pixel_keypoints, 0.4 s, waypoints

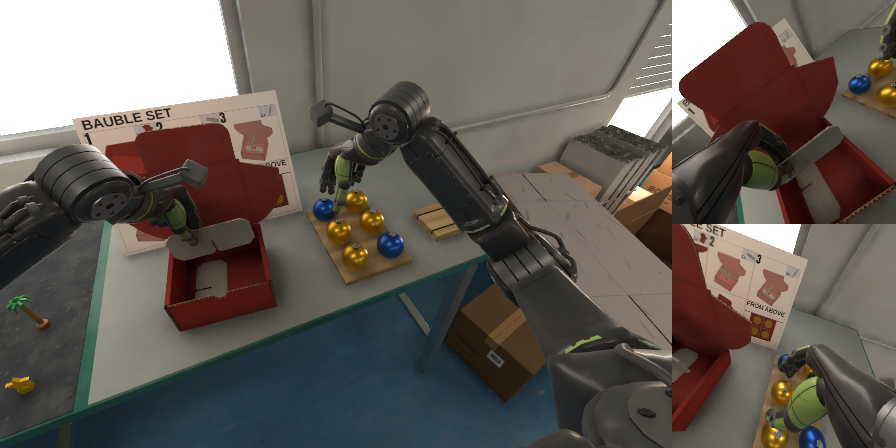R -8 -53 602, -27 81 52, -24 -58 78, 57, tips 15 11 125, 23 83 126, 6 81 126, -10 40 66, -22 39 60. L -250 20 546, 11 70 70, 21 68 -71, 0, tips 15 -40 125, 24 -54 125, 6 -52 125, -10 -43 56, -22 -42 51. Base. Camera 534, 0 -74 -67

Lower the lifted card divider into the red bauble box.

R520373492491469478486451452t500515500i500488500m500487500r500500500l500500500 L295433469353516468354505469t500486495i498506498m500507496r500501500l501500500 B499500500
